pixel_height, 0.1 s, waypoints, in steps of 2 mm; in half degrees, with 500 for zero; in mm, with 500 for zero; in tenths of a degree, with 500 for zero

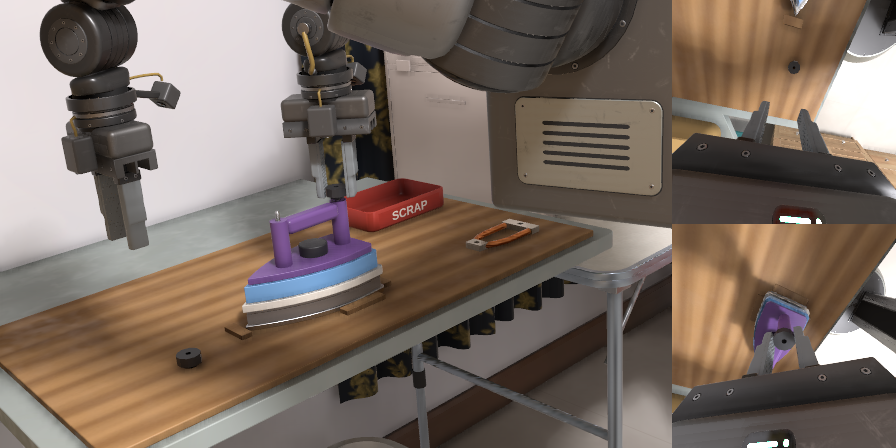R -31 305 1076, 0 100 0, 97 0 -23, 28. L -256 275 878, -1 100 0, 63 0 -77, 40. Base. Camera 1237, -3 31 95, 99 10 0

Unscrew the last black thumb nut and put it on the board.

R334186466500434500473 L125231481 B500500500
